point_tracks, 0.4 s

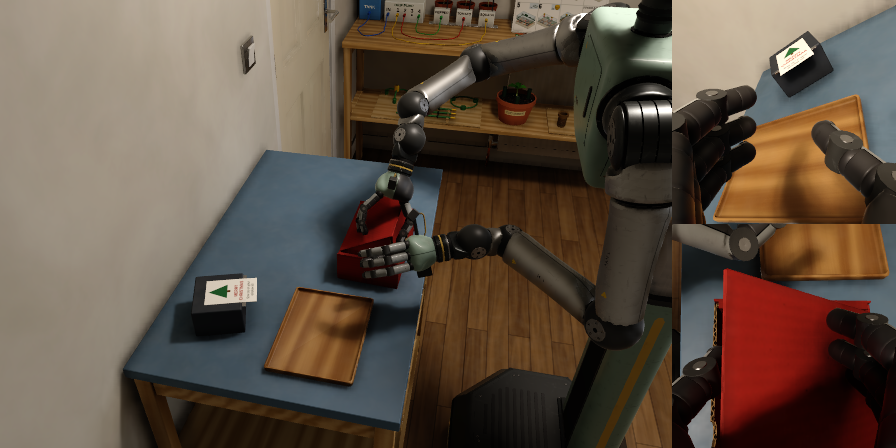R 109 21 1383, -28 96 3, -95 -28 10, 68, tips 0 -46 145, 23 37 147, 0 39 146, -23 53 146. L 70 84 1260, -98 20 4, 4 -1 100, 39, tips 0 29 145, 23 -28 147, 0 -28 147, -23 -28 147. Base. Camera 977, -1 -79 -61
0: (394.8, 183.5, 1.380)
1: (398.3, 236.9, 1.379)
2: (363.0, 226.5, 1.387)
3: (0.000, -0.046, 0.145)
4: (0.023, 0.037, 0.147)
5: (0.000, 0.039, 0.146)
6: (-0.023, 0.053, 0.146)
10: (421.5, 251.0, 1.255)
11: (367.1, 260.7, 1.289)
12: (367.4, 262.6, 1.231)
13: (0.000, 0.029, 0.145)
14: (0.023, -0.028, 0.147)
15: (0.000, -0.028, 0.147)
16: (-0.023, -0.028, 0.147)
base: (0.000, 0.000, 0.000)

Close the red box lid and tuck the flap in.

0: (394.2, 185.7, 1.386)
1: (403.6, 238.8, 1.379)
2: (364.3, 230.4, 1.396)
3: (0.000, -0.051, 0.145)
4: (0.023, 0.045, 0.147)
5: (0.000, 0.046, 0.147)
6: (-0.023, 0.053, 0.147)
10: (395.9, 246.6, 1.242)
11: (345.0, 264.1, 1.285)
12: (340.1, 259.1, 1.226)
13: (0.000, 0.031, 0.145)
14: (0.023, -0.029, 0.147)
15: (0.000, -0.029, 0.147)
16: (-0.023, -0.029, 0.146)
